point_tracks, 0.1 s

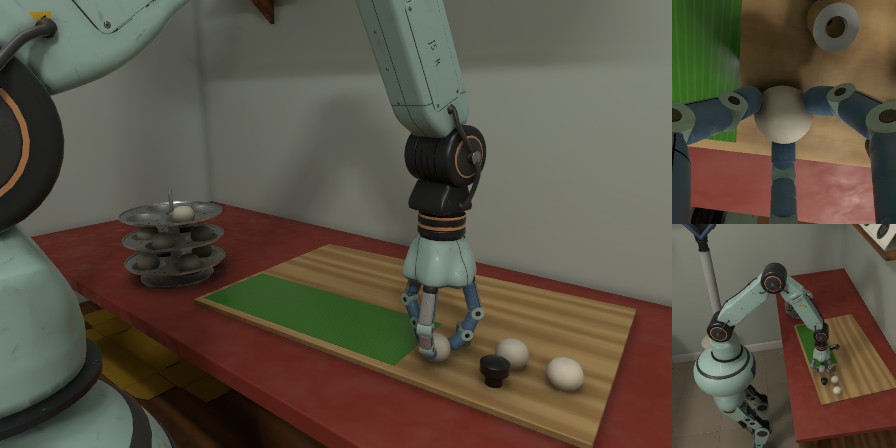R 135 157 662, 1 97 26, 55 21 -81, 34, tips 0 -25 146, 21 12 147, -22 12 146. Base. Camera 362, -1 -97 -26
0: (439.0, 255.1, 0.631)
1: (421.3, 331.5, 0.684)
2: (449.6, 347.5, 0.641)
3: (0.000, -0.025, 0.146)
4: (0.021, 0.012, 0.147)
5: (-0.022, 0.012, 0.146)
base: (0.000, 0.000, 0.000)

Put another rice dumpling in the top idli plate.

0: (434.0, 247.5, 0.633)
1: (420.5, 326.5, 0.679)
2: (440.4, 337.4, 0.649)
3: (0.000, -0.017, 0.144)
4: (0.010, 0.006, 0.142)
5: (-0.011, 0.007, 0.142)
